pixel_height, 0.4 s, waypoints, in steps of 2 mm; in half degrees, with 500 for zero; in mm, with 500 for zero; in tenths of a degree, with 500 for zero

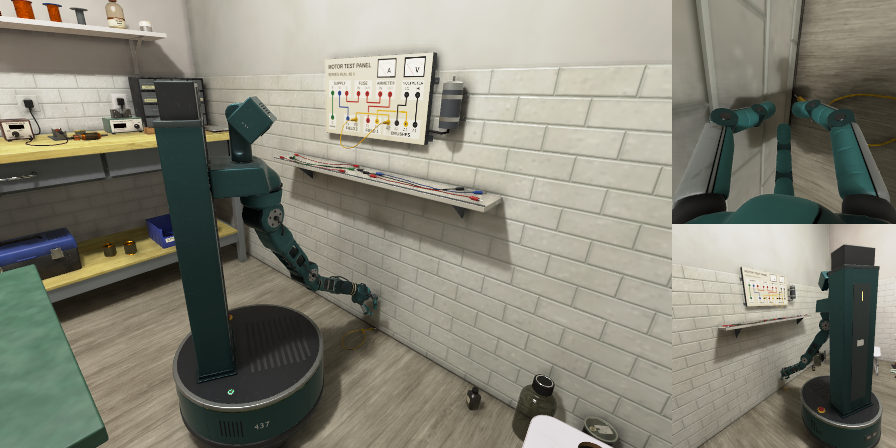R 176 1000 1395, 49 86 15, -82 51 -26, 24, tips 0 -21 153, 18 10 152, -18 10 153. Base. Camera 1133, 0 37 93, 100 -1 0

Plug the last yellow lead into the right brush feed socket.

R369319036500500500499t500500500i500500500m500500500 B500500500
